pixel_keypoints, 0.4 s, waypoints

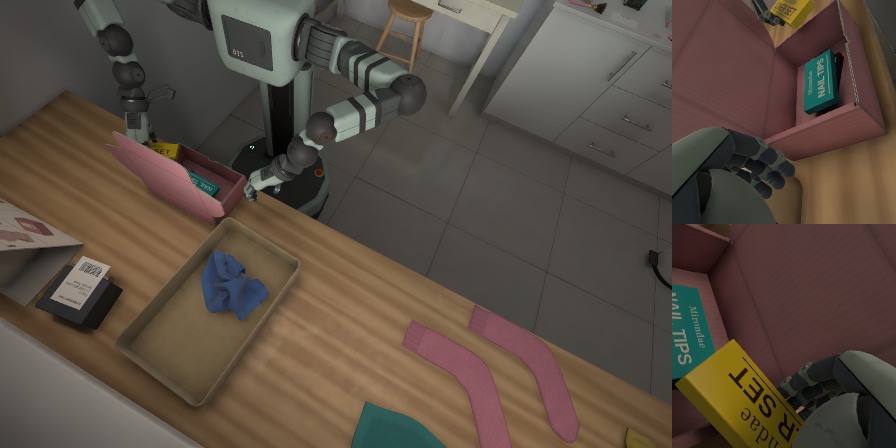R -516 -207 948, -11 44 89, 2 90 -44, 43, tips 13 10 105, 17 65 106, 3 65 105, -11 65 102. L -193 -89 918, -12 45 89, 98 -9 17, 44, tips 12 -11 104, 18 -67 105, 3 -67 105, -10 -68 102. Base. Camera 1664, 11 -44 -89

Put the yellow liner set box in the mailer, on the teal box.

R328364491346397489339417495t500516498i500492499m500495499r501497500 L425410500442448501416451499t500500500i500500500m500500500r500500500 B500500500
